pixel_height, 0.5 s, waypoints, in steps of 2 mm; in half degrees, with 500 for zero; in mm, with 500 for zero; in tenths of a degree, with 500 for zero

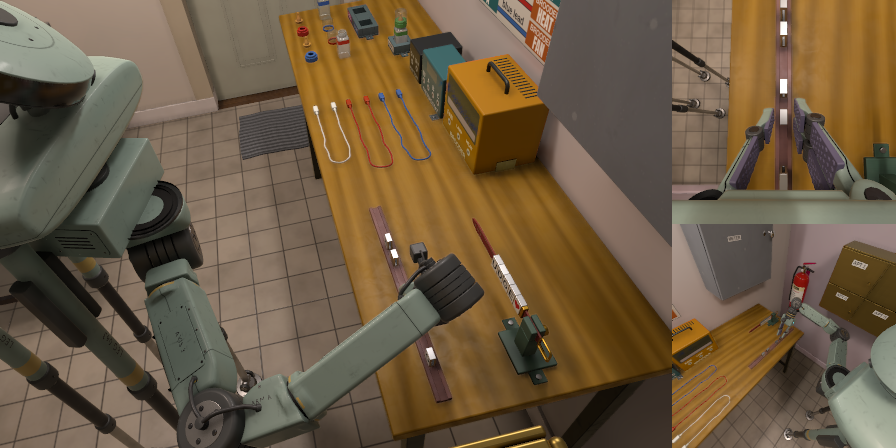R 78 753 467, -9 88 47, 98 0 20, 25. Base. Camera 1662, -7 75 66, 100 9 0

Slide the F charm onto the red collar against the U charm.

R415307444500500500500
